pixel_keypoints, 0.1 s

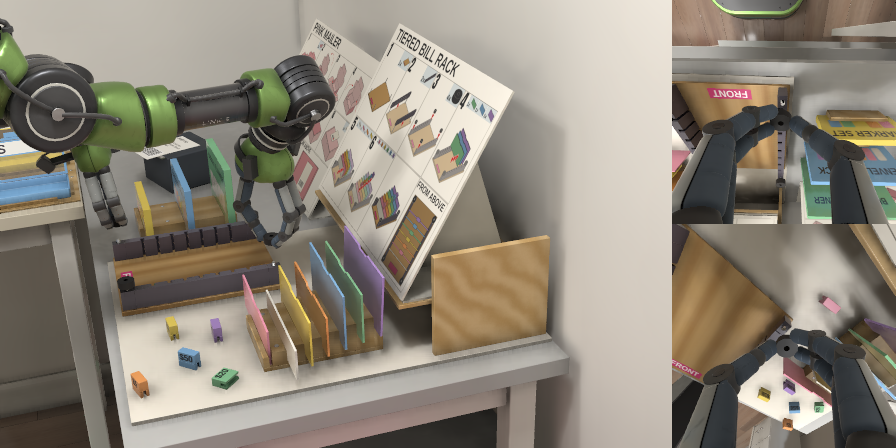R -98 13 1428, 5 91 40, 89 14 -43, 14, tips 0 -15 145, 12 15 146, -12 18 147. L -356 -16 1538, 21 88 44, -21 -40 89, 14, tips 0 14 145, 12 -15 146, -12 -17 147. Base. Camera 691, -5 -91 -41

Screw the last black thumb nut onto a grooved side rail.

R428404503429514501440517506t500515494i500490496m500486495 L255383500279480496279488504t500490496i500508497m500511496 B500500500
